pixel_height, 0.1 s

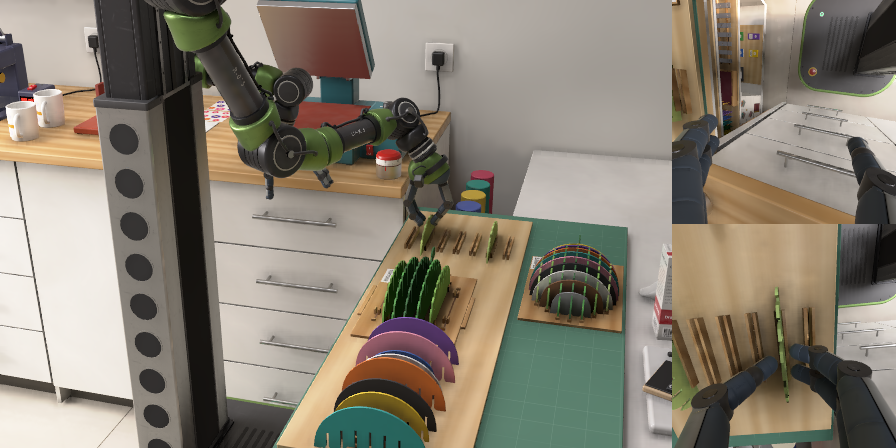R 190 793 1836, 0 100 0, -96 0 29, 12, tips 0 -15 145, 12 14 147, -12 14 146. L -101 748 1927, 29 95 -9, -91 31 28, 126, tips 0 75 145, 12 -74 147, -12 -74 147. Base. Camera 859, -1 40 92, 100 2 0

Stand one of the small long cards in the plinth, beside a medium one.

R427218065500500500495t500504500i500495500m500496500 L297186111 B500500500
